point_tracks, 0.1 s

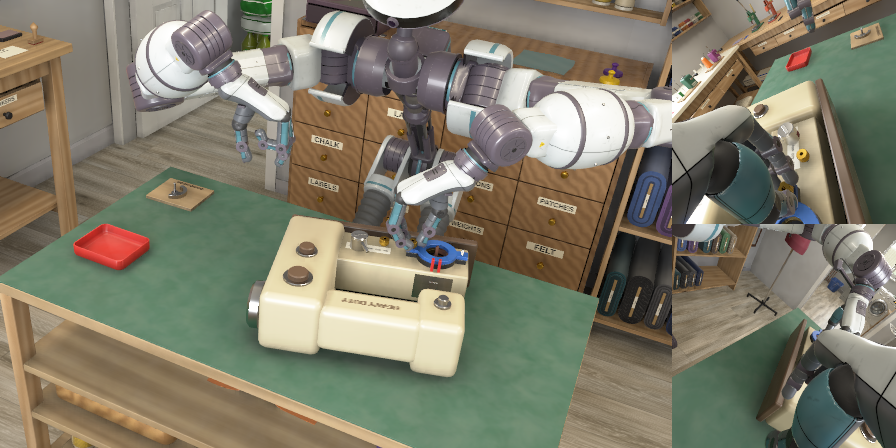R -142 -133 1482, -8 86 51, 99 15 -9, 26, tips 21 26 153, 22 90 154, 9 54 93. L 145 26 1412, -9 85 52, 98 -1 19, 6, tips 21 -43 153, 34 -68 155, 9 -71 154. Base. Camera 874, 8 -85 -52
0: (264.7, 97.1, 1.421)
1: (251.0, 153.2, 1.484)
2: (274.0, 156.5, 1.480)
3: (0.021, 0.026, 0.153)
4: (0.022, 0.090, 0.154)
5: (0.009, 0.054, 0.093)
10: (422.9, 180.2, 1.349)
11: (419.8, 236.6, 1.414)
12: (406.2, 236.8, 1.409)
13: (0.021, -0.043, 0.153)
14: (0.034, -0.068, 0.155)
15: (0.009, -0.071, 0.154)
base: (0.000, 0.000, 0.000)

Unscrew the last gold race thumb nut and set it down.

0: (264.8, 97.5, 1.420)
1: (250.9, 153.6, 1.483)
2: (274.1, 156.9, 1.479)
4: (0.022, 0.090, 0.155)
5: (0.008, 0.054, 0.094)
10: (423.8, 179.9, 1.350)
11: (417.9, 236.1, 1.416)
12: (408.9, 237.9, 1.407)
13: (0.023, -0.058, 0.148)
14: (0.032, -0.059, 0.151)
15: (0.008, -0.063, 0.151)
